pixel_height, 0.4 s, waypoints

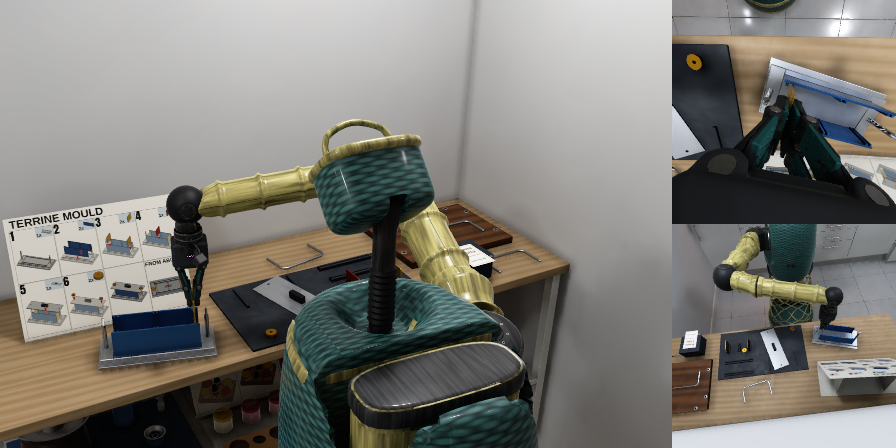R -322 932 1565, 0 100 0, -98 0 -22, 3. Base. Camera 1073, 1 43 90, 100 -1 0

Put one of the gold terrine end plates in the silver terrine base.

R192297132500500500497 B500500500
